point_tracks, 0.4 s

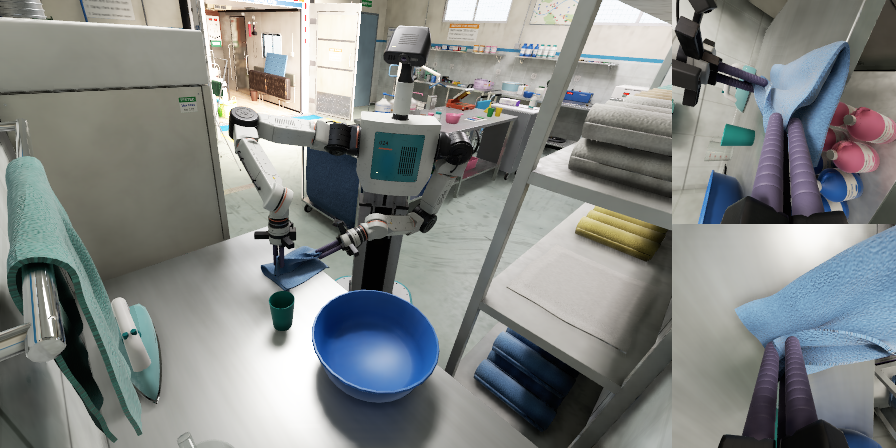R -193 134 1105, -6 86 50, 37 -45 81, 10. L -60 112 1173, -88 42 -21, -8 30 95, 9. Camera 1591, 6 -86 -51
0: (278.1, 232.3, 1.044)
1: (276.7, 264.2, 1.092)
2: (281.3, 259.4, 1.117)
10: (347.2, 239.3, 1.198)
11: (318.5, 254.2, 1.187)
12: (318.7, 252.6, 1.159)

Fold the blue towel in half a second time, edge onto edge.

0: (279.5, 235.0, 1.044)
1: (278.4, 266.4, 1.094)
2: (282.2, 262.3, 1.115)
10: (348.5, 241.9, 1.197)
11: (320.0, 256.9, 1.180)
12: (320.5, 256.4, 1.161)
